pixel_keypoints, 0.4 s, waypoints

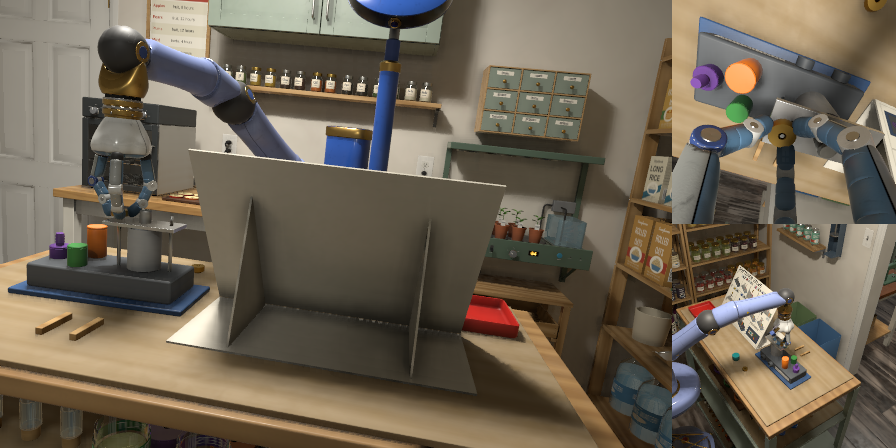R -358 -25 780, -11 98 19, 96 15 -25, 20, tips 0 -20 147, 15 9 146, -14 10 145. Base. Camera 313, 11 -98 -18

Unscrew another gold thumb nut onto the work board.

R288369500278477483295477517t500510496i496491496m506495497 B500500500
